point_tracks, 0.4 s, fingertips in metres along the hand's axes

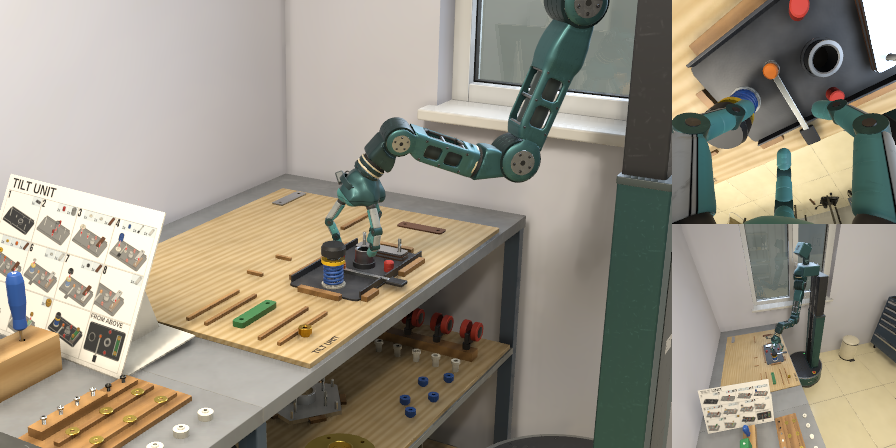R 52 40 2185, -1 94 33, 100 2 -2, 71, tips 0 -45 153, 37 22 153, -38 22 153. Base. Camera 1629, 0 -95 -33
0: (360.6, 187.6, 2.145)
1: (338.0, 241.7, 2.186)
2: (381.5, 242.5, 2.184)
3 thumb: (0.000, -0.045, 0.153)
4 index: (0.037, 0.022, 0.153)
5 middle: (-0.038, 0.022, 0.153)
base: (0.000, 0.000, 0.000)

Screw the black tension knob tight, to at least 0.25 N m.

0: (363.3, 194.9, 2.100)
1: (341.4, 250.4, 2.140)
2: (383.8, 250.7, 2.139)
3 thumb: (0.000, -0.039, 0.151)
4 index: (0.038, 0.022, 0.152)
base: (0.000, 0.000, 0.002)
